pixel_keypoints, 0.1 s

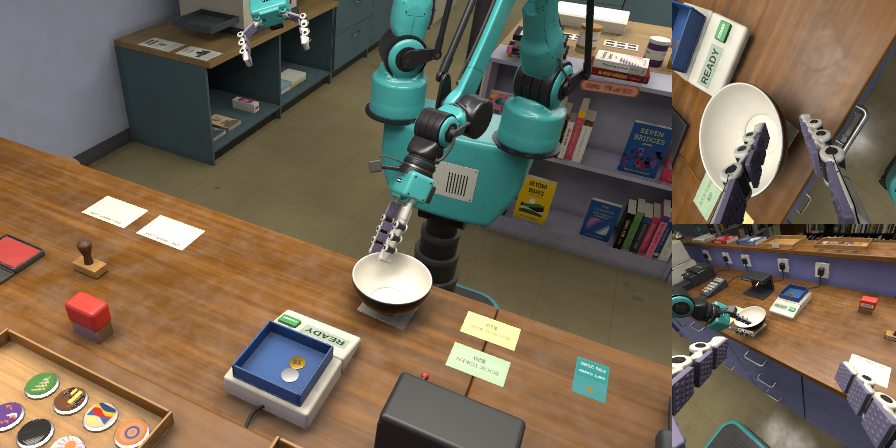R -127 -360 1204, 15 89 -42, -96 23 14, 116. L 90 49 1103, -39 91 9, -29 -22 93, 38. Camera 1651, 5 -81 -58

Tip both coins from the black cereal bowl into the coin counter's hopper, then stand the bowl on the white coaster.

R435186500470234500410260500 L582409491
